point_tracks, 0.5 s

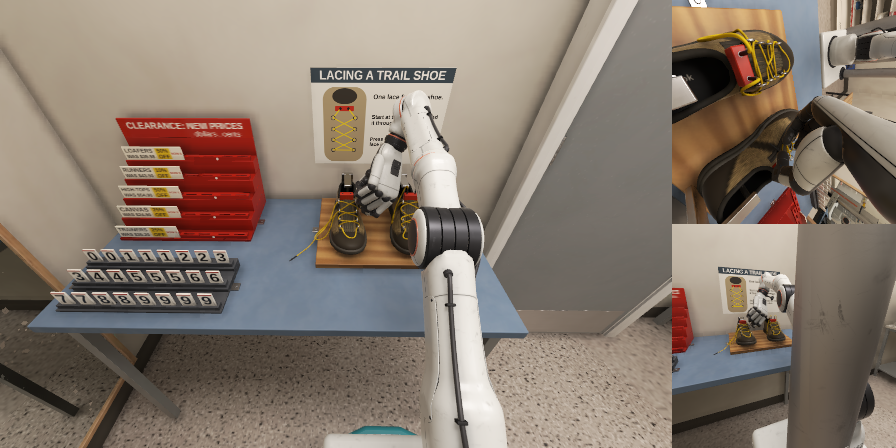R 69 -68 829, -64 40 65, 14 90 -41, 3, tips 24 49 154, 25 85 157, 9 61 105, -14 57 94, -31 55 85. Base. Camera 587, 0 -78 -63
0: (387.4, 181.8, 0.751)
1: (356.8, 197.9, 0.834)
2: (358.1, 204.5, 0.825)
3: (0.024, 0.049, 0.154)
4: (0.025, 0.085, 0.157)
5: (0.009, 0.061, 0.105)
6: (-0.014, 0.057, 0.094)
7: (-0.031, 0.055, 0.085)
base: (0.000, 0.000, 0.000)

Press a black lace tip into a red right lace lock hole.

0: (387.1, 182.5, 0.757)
1: (356.1, 198.3, 0.838)
2: (357.5, 204.9, 0.829)
4: (0.025, 0.085, 0.156)
5: (0.009, 0.062, 0.105)
7: (-0.030, 0.055, 0.085)
